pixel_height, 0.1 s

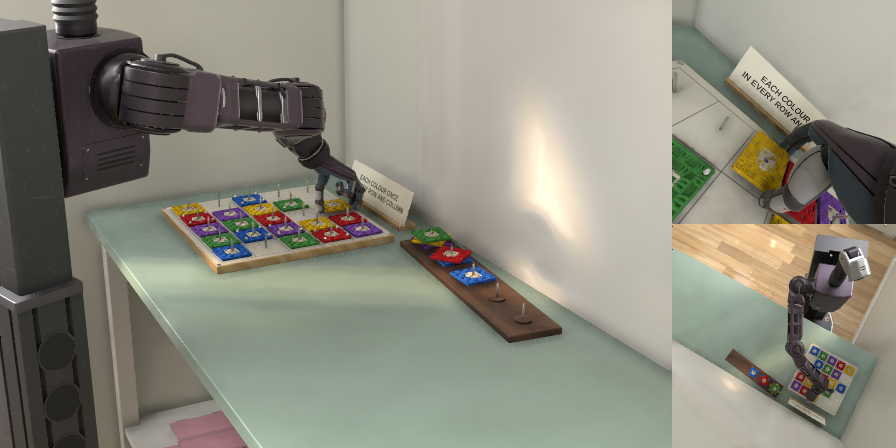R -6 683 1990, 0 100 0, 92 0 40, 54, tips 13 6 104, 20 73 105, 6 73 105, -8 34 50, -18 34 46. Base. Camera 717, 0 34 94, 100 1 0

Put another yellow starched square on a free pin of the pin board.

R337207029500500500485t500507500i500496500m500496500r500500500l500500500 B500500500
